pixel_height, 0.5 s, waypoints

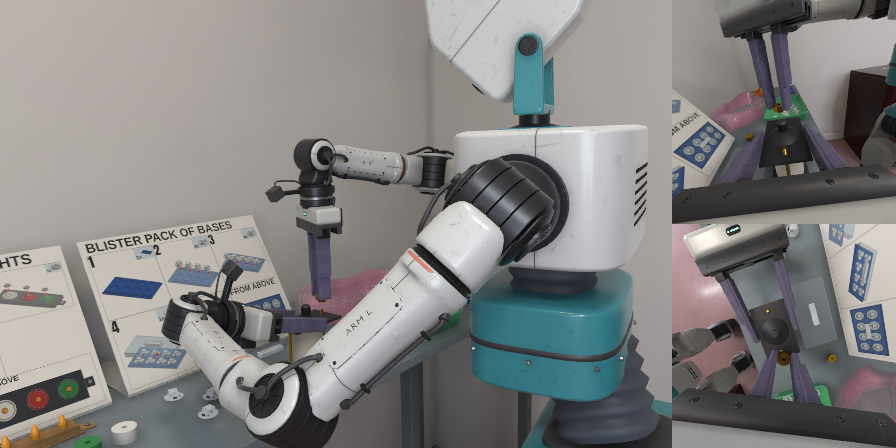R -40 288 1065, 0 100 1, -36 -1 93, 24. L -73 332 1025, 65 26 72, 74 0 -67, 72. Base. Camera 439, -1 15 99, 100 4 0

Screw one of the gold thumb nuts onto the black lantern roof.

R320296141499495500487 L303319107500500500490 B500500500
